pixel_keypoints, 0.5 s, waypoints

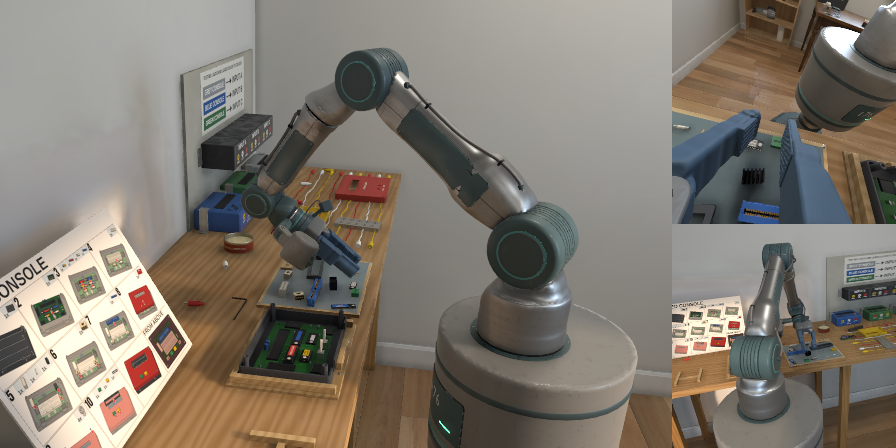R 34 97 1459, 77 63 8, -17 33 -93, 30. Base. Camera 660, 4 -94 -35

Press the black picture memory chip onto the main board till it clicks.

R476516522519560521516574522 B500500500
